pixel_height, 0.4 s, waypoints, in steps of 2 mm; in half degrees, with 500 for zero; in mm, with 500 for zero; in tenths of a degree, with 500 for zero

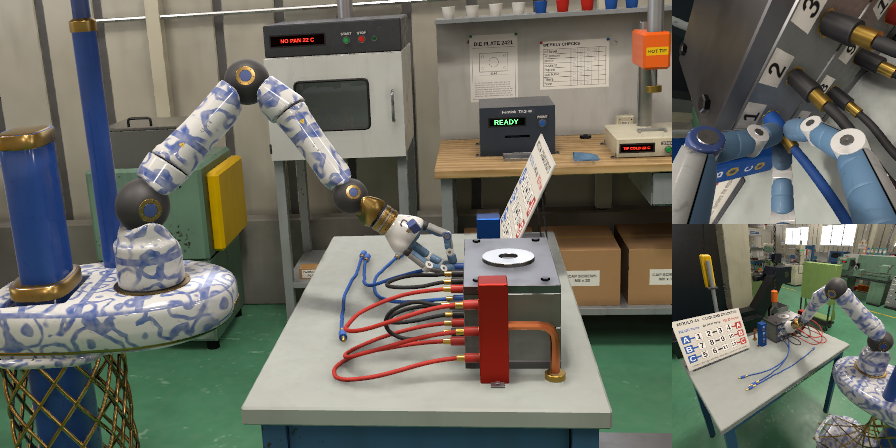R 200 569 1761, 79 60 -13, -60 80 9, 6, tips 0 -10 141, 9 3 145, -13 5 146. Base. Camera 1525, -2 26 97, 100 6 0

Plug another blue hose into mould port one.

R450264477499500499505t500496501i503502500m498501500 B500500500
